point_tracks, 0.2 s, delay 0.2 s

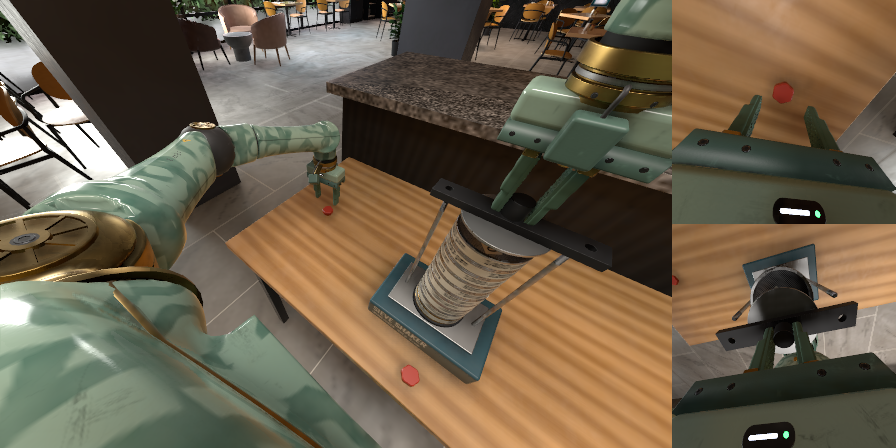R 216 -21 265, 0 67 74, 77 48 -43, 25. L -30 -89 748, 1 67 74, -84 -40 36, 60. Base. Camera 576, 0 -67 -74
0: (610.7, 93.5, 0.176)
1: (497.0, 196.7, 0.275)
2: (539.9, 213.7, 0.255)
10: (324.4, 165.5, 0.659)
11: (316.1, 192.2, 0.763)
12: (336.1, 200.7, 0.733)
base: (0.000, 0.000, 0.000)

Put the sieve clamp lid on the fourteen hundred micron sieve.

0: (612.0, 92.7, 0.178)
1: (509.9, 199.9, 0.271)
2: (528.8, 207.3, 0.263)
10: (324.6, 167.3, 0.663)
11: (316.3, 193.6, 0.767)
12: (336.2, 202.1, 0.738)
